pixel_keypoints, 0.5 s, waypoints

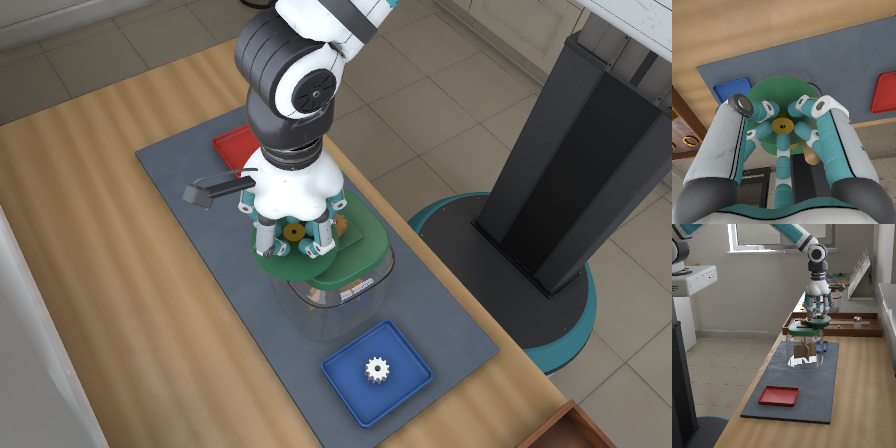R -51 9 635, -5 55 83, 52 -70 50, 29, tips 0 -23 146, 21 -8 146, 12 18 145, -14 17 145, -21 -6 145. Base. Camera 766, 6 -55 -83

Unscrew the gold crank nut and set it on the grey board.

R456416499448529502466492497t500504501i496502501m498496501r502499501l502500501 B500500500
